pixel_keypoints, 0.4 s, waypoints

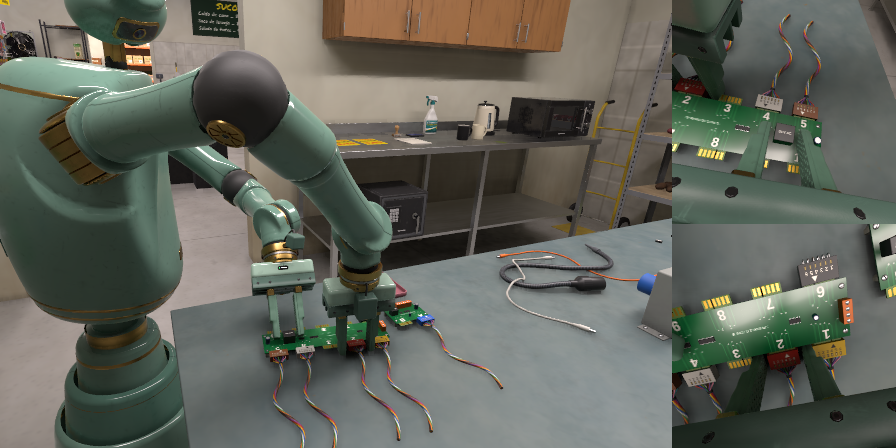R 34 205 705, -3 94 35, 97 -6 25, 39. L -82 184 716, 16 90 -41, -97 6 -24, 30. Camera 447, 3 -94 -34

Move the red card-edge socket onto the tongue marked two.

R522579499501677497537670499 L445556496435657497467651499
